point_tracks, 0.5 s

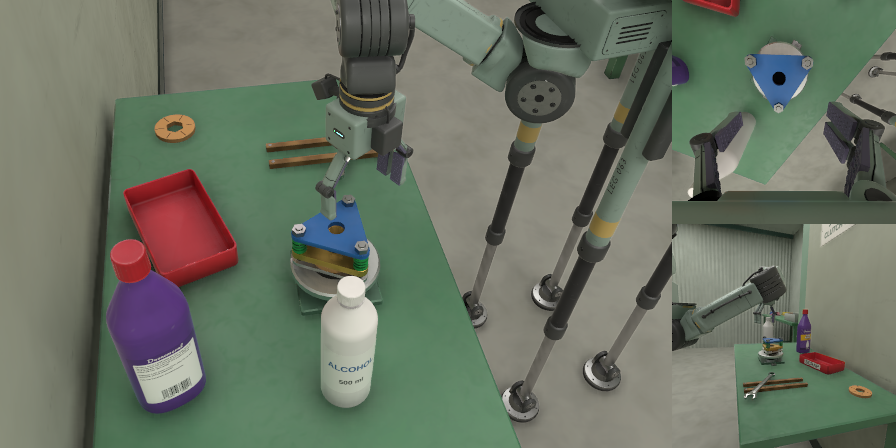R 33 -44 864, -2 68 74, 74 -49 46, 101. Base. Camera 816, 2 -68 -73
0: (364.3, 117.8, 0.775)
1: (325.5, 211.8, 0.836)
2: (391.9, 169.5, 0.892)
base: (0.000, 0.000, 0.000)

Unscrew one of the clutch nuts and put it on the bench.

0: (372.1, 164.8, 0.792)
1: (351.8, 240.8, 0.867)
2: (381.2, 222.0, 0.892)
